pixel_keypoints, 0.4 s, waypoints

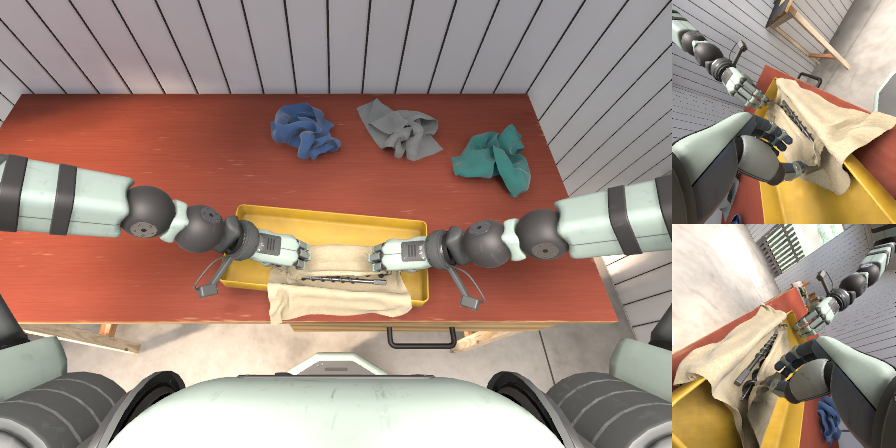R 97 84 625, -18 29 94, -98 -8 -16, 12, tips 13 29 104, 17 55 105, 3 53 105, -11 49 102. L -92 77 626, 6 32 95, -100 -2 7, 26, tips 13 -20 104, 18 -59 105, 3 -59 105, -11 -59 102. Base. Head 0 62. Camera 1515, 0 -47 -88

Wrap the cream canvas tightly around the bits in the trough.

R569512523558549510539546511t500499500i500499500m500501499r500500500 L440506522447543510467544507t500501500i500499500m500499500 B500500500 E501499
